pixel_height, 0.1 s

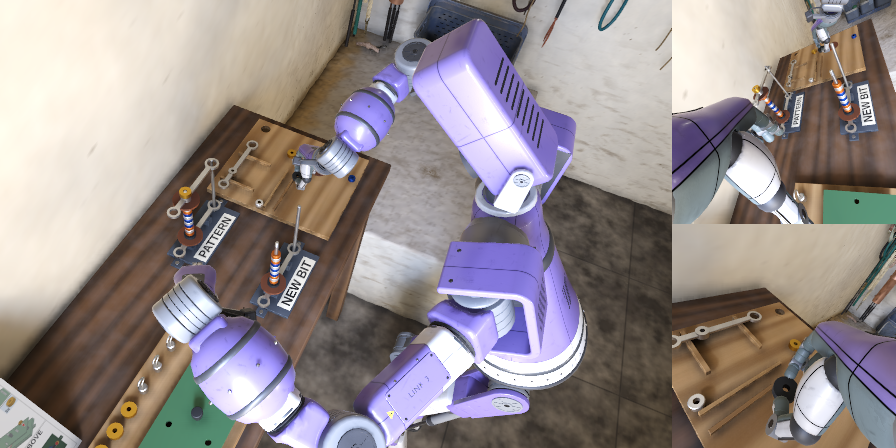R 44 1071 967, -25 97 -3, -12 0 99, 12, tips 18 27 107, 17 65 108, 6 43 68, -10 41 60. L -107 890 484, 0 100 0, 15 0 -99, 96, tips 15 12 123, 21 -106 124, 4 -106 125, -13 -107 122. Base. Camera 1156, 10 78 61, 99 -13 0

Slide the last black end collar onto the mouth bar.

R294176120500482500497t499502499i501497499m500500500r500500500 L204309267
